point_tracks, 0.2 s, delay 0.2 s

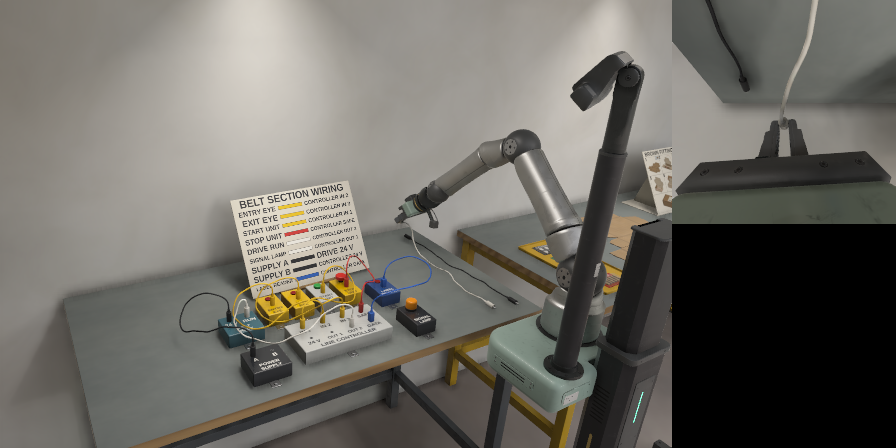R 231 -18 2044, -48 40 78, -78 23 -59, 13. Base. Camera 882, 3 -92 -39
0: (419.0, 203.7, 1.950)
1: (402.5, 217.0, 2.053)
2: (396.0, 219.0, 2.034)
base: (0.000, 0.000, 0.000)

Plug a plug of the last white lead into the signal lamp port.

0: (426.3, 187.6, 1.881)
1: (406.5, 211.5, 1.954)
2: (404.6, 213.4, 1.937)
